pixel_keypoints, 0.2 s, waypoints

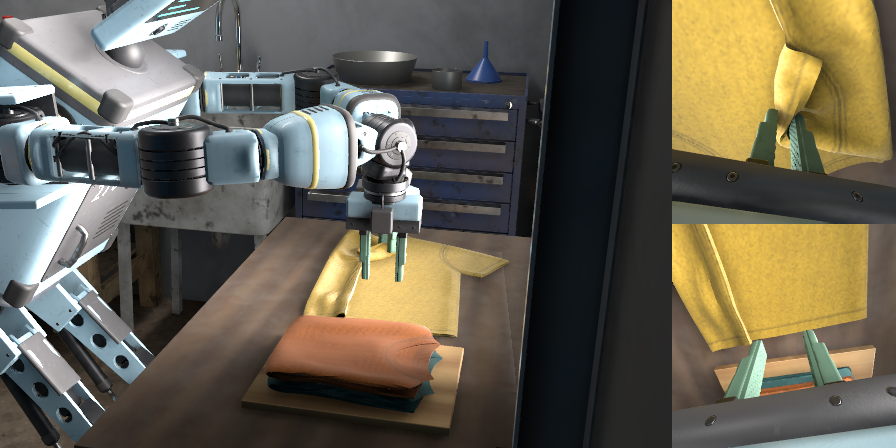R 72 74 1279, -1 95 32, 99 6 -15, 41. L 100 39 1578, -1 95 33, -64 -26 73, 15. Base. Camera 575, 1 -95 -32

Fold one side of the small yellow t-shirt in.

L553439499547526497556532501
